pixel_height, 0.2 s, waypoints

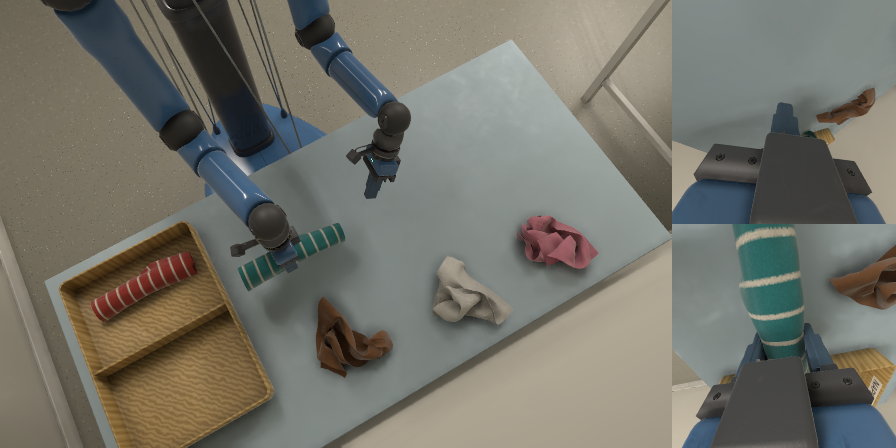R -172 1189 310, 3 100 -6, 48 -7 -87, 52. L 36 1229 486, -23 85 -47, 33 -39 -86, 0. Base. Camera 1318, -4 95 31, 100 4 0

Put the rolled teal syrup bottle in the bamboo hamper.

R268258142501500501490 L370192089500500500501 B500500500
